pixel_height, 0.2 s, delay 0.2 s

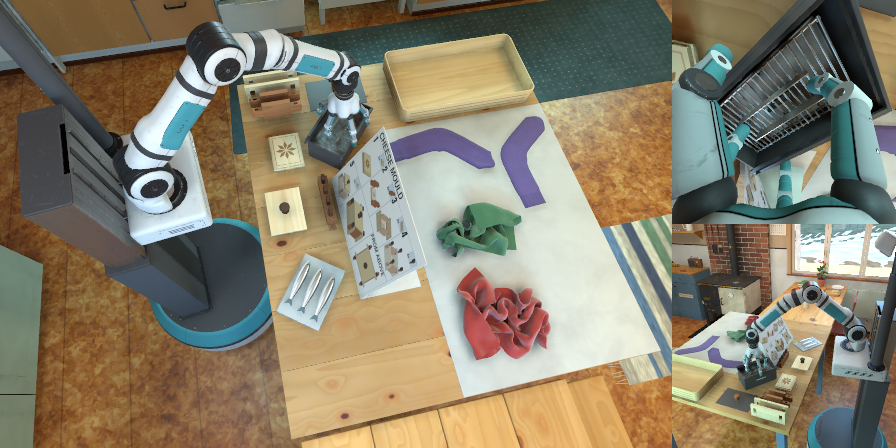R 41 1152 842, 0 100 0, 86 0 -50, 157, tips 0 -92 145, 54 -18 151, 48 66 148, -48 71 148, -55 -18 153. Base. Camera 1252, 2 92 38, 100 -2 0

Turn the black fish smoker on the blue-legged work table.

R343117129500500500501t500500501i511497495m505506498r494502499l472491494 B500500500
